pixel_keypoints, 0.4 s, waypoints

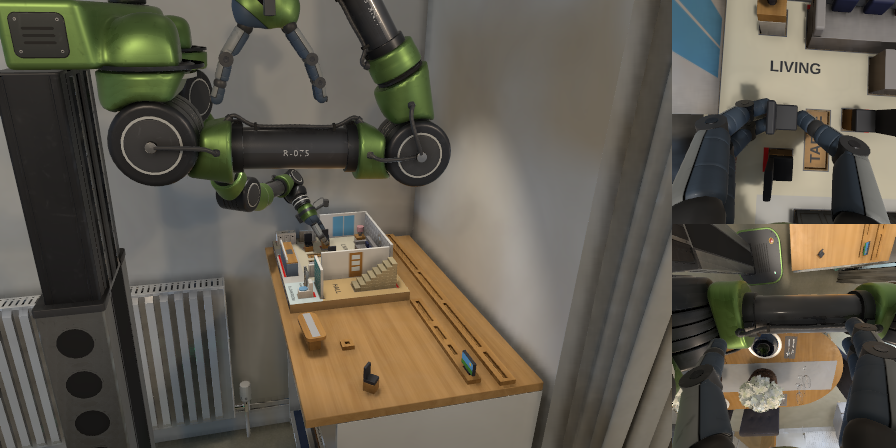R -95 -189 724, -1 93 37, 97 -8 21, 126, tips 0 -75 146, 12 74 147, -12 74 147. L -41 53 1792, 48 77 43, 20 38 -90, 24, tips 0 21 145, 12 -21 146, -12 -20 146. Base. Camera 1636, 1 -93 -37

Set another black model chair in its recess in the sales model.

R430166500 L471486503489528506487522499t500489497i500510497m500511497 B500500500
